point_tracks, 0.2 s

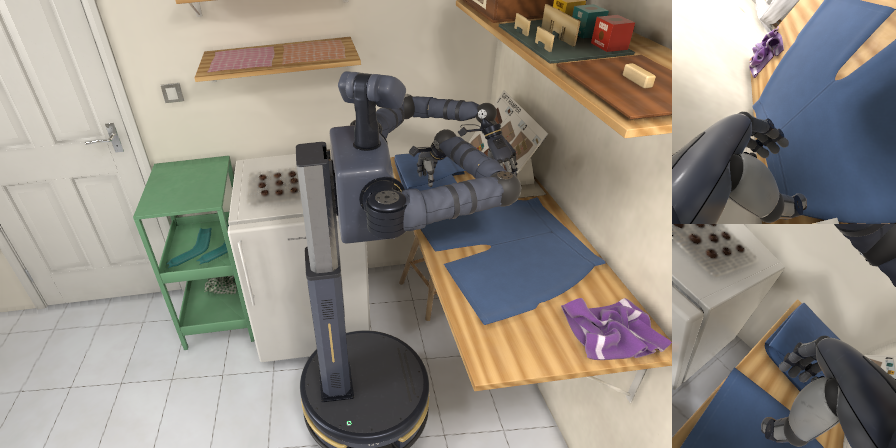R 323 -165 1784, 7 80 59, -25 -56 79, 59, tips 15 10 124, 21 84 126, 4 84 125, -12 85 122, -26 84 111. L 583 -176 1776, 24 75 61, -25 -56 79, 60, tips 15 -9 124, 21 -84 126, 4 -84 125, -12 -85 122, -26 -84 111. Base. Camera 1103, -7 -80 -59
0: (426.3, 147.2, 1.713)
1: (429.5, 182.6, 1.753)
2: (420.8, 171.7, 1.816)
3: (0.015, 0.010, 0.124)
4: (0.021, 0.084, 0.126)
5: (0.004, 0.084, 0.125)
6: (-0.012, 0.085, 0.122)
7: (-0.026, 0.084, 0.111)
10: (497.1, 145.1, 1.703)
11: (492.7, 168.4, 1.808)
12: (504.2, 179.2, 1.745)
13: (0.015, -0.009, 0.124)
14: (0.021, -0.084, 0.126)
15: (0.004, -0.084, 0.125)
16: (-0.012, -0.085, 0.122)
17: (-0.026, -0.084, 0.111)
base: (0.000, 0.000, 0.000)

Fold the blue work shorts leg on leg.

0: (426.1, 147.2, 1.714)
1: (429.3, 182.5, 1.754)
2: (420.6, 171.7, 1.817)
7: (-0.027, 0.087, 0.109)
10: (496.9, 145.0, 1.705)
11: (492.5, 168.3, 1.809)
12: (504.1, 179.1, 1.746)
17: (-0.027, -0.087, 0.109)
base: (0.001, 0.000, -0.034)
